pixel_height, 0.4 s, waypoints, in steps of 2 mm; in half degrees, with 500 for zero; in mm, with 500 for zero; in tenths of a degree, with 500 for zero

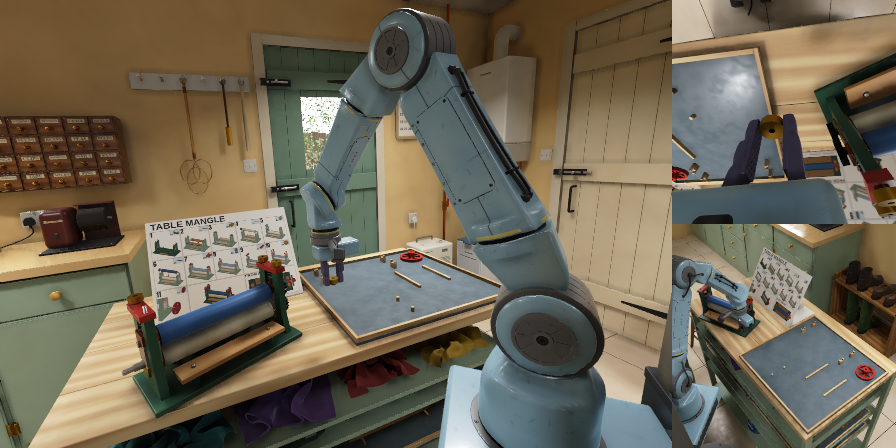R -33 279 680, 0 100 0, -87 0 -49, 24. Base. Camera 1291, -1 21 98, 100 6 0

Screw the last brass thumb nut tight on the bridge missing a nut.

R279281517500451501476 B500500500
